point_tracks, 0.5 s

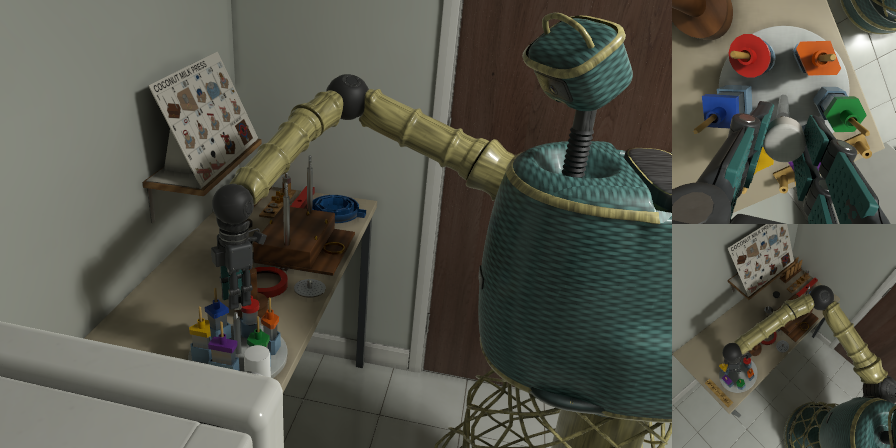R -229 163 1473, -4 89 45, 49 42 -77, 32. Camera 1005, 2 -89 -46
0: (233.6, 248.4, 1.418)
1: (231.1, 288.5, 1.493)
2: (239.4, 299.8, 1.453)

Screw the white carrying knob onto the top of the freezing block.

0: (233.9, 248.8, 1.420)
1: (232.0, 289.9, 1.490)
2: (238.9, 299.1, 1.458)
